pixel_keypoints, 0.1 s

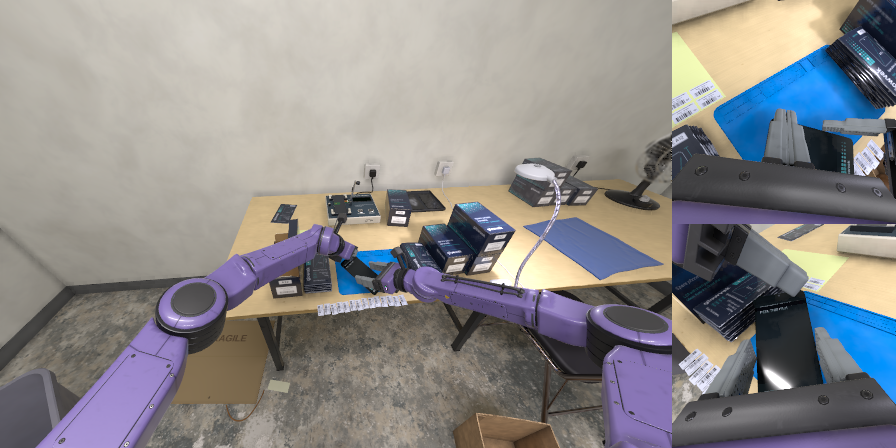R 103 164 759, -69 0 73, 64 -45 61, 71. L 61 99 791, 50 26 83, 76 33 -56, 0. Camera 648, 0 -80 -60

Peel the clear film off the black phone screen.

R560580500522581504535560496 L500530496519542497515538497
